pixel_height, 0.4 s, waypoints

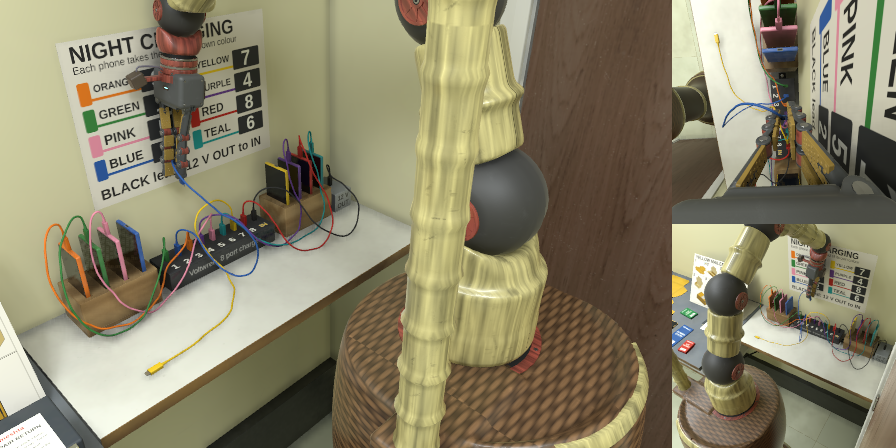R -297 458 989, -12 99 -11, -71 -1 70, 11. Base. Camera 695, 0 51 86, 100 0 0

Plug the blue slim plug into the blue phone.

R130184234499500503495 B500500500
